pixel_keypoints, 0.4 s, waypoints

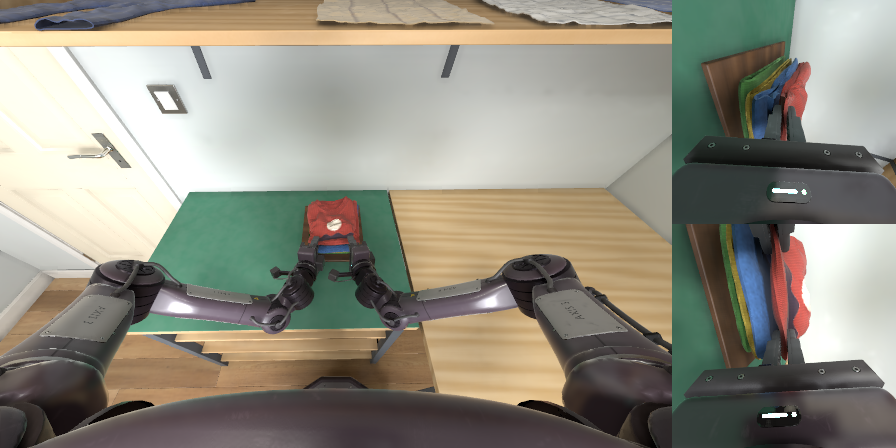R 49 57 743, -20 -55 81, 0 -83 -56, 8. L -66 59 741, 15 -56 82, -1 -83 -56, 8. Base. Head 0 50. Camera 1489, 0 -64 -77

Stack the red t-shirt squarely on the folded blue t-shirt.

R524561496514532505514514488 L470563497479515489480533505 B500500500
